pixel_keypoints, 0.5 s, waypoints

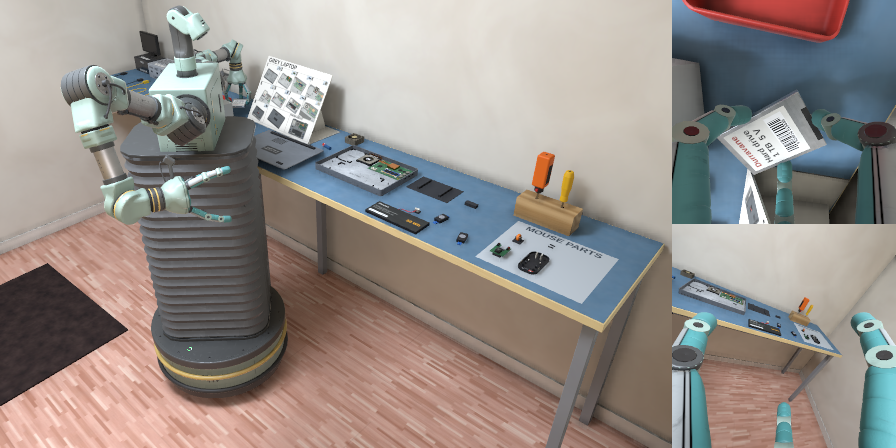R -300 -93 1439, 87 -20 46, 49 49 -72, 142, tips 0 -82 147, 71 41 147, -71 41 147. L -461 -591 2652, 1 84 53, 4 -53 84, 72, tips 0 40 146, 40 -22 146, -40 -22 146. Base. Camera 1788, -1 -85 -53

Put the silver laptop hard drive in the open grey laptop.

R338458500 L401272497405305495401313499t500487497i477510494m525509494 B500500500
